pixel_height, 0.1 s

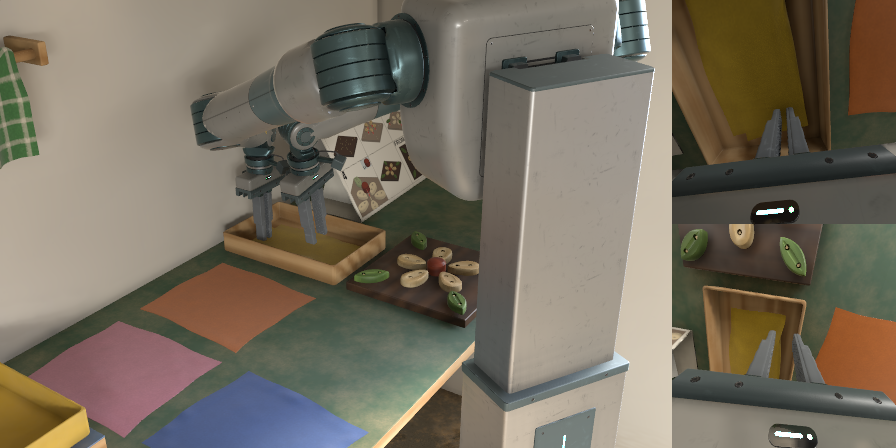R -62 785 1617, 10 98 14, -57 17 -80, 30. L -194 854 1764, 0 100 0, -58 0 -82, 10. Base. Camera 890, -1 43 90, 100 2 0

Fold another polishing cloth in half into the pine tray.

R315232105 L257217085500494500510 B500500500
